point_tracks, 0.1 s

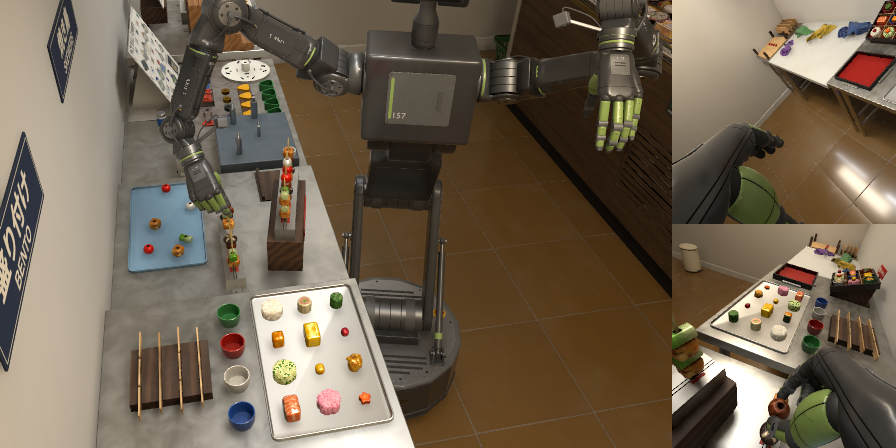R -265 -38 1592, 38 66 65, 22 62 -75, 10, tips 15 29 125, 15 63 126, 7 44 68, -10 41 61, -21 40 55. L 484 -180 1217, -3 78 63, 5 -63 78, 96, tips 15 12 123, 21 -106 124, 4 -106 125, -13 -107 122, -28 -104 102. Base. Camera 1161, 3 -78 -63
0: (201.4, 172.5, 1.514)
1: (225.8, 203.8, 1.603)
2: (227.0, 211.1, 1.581)
3: (0.015, 0.029, 0.125)
4: (0.015, 0.063, 0.126)
5: (0.007, 0.044, 0.068)
6: (-0.010, 0.041, 0.061)
7: (-0.021, 0.040, 0.055)
10: (613.6, 67.0, 1.141)
11: (586.3, 111.2, 1.262)
12: (602.4, 143.1, 1.172)
13: (0.015, 0.012, 0.123)
14: (0.021, -0.106, 0.124)
15: (0.004, -0.106, 0.125)
16: (-0.013, -0.107, 0.122)
17: (-0.028, -0.104, 0.102)
base: (0.000, 0.000, 0.000)

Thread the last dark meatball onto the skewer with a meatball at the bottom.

0: (201.8, 179.5, 1.527)
1: (226.2, 211.4, 1.612)
2: (227.0, 216.3, 1.597)
3: (0.016, 0.034, 0.124)
4: (0.016, 0.058, 0.125)
7: (-0.020, 0.040, 0.056)
10: (613.3, 67.0, 1.141)
11: (586.1, 111.2, 1.262)
12: (602.2, 143.1, 1.172)
